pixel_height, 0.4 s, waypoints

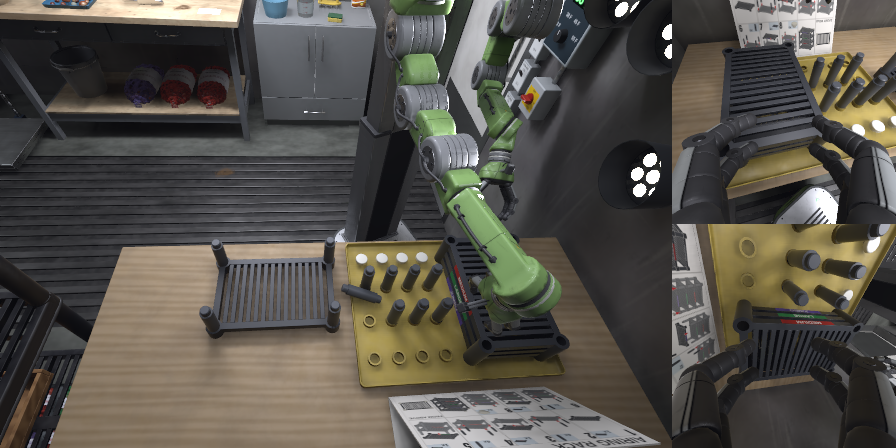R 393 697 330, 25 92 31, -27 -24 93, 61, tips 18 -39 147, 18 38 146, -18 39 146, -18 -39 147. L 502 745 641, -12 64 -76, -99 0 16, 61, tips 18 39 147, 18 -38 147, -18 -39 147, -18 38 146. Base. Camera 947, 5 79 61, 100 -7 0

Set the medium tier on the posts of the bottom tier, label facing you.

R488306244473469527500t500500500i500500500m500500500r500500500 L500219180540524483499t500500500i500500500m500500500r500500500
